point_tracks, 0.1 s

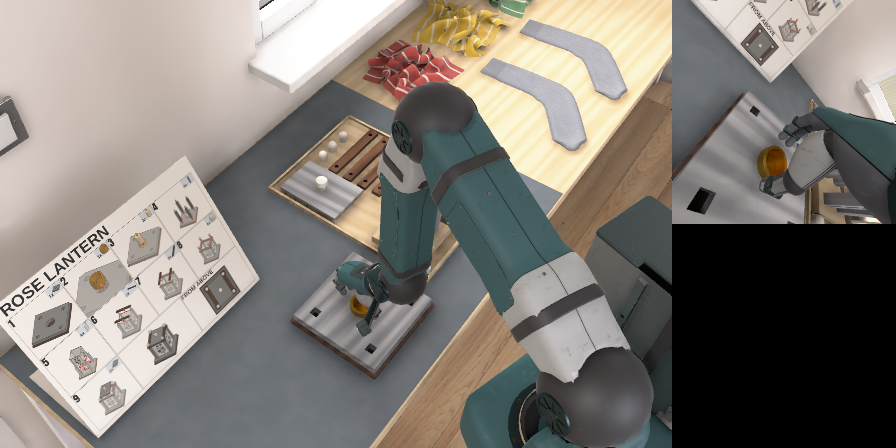R 46 144 1357, 13 54 83, -65 -59 48, 61, tips 15 9 125, 24 86 126, 7 84 125. Base. Camera 1197, -1 -64 -77
0: (352.4, 268.2, 1.257)
1: (374.0, 313.3, 1.337)
2: (345.0, 285.7, 1.376)
3: (0.015, 0.009, 0.125)
4: (0.024, 0.086, 0.126)
5: (0.007, 0.084, 0.125)
base: (0.000, 0.000, 0.000)

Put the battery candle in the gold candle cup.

0: (342.1, 264.7, 1.222)
1: (363.8, 311.8, 1.302)
2: (333.8, 284.3, 1.340)
4: (0.024, 0.085, 0.126)
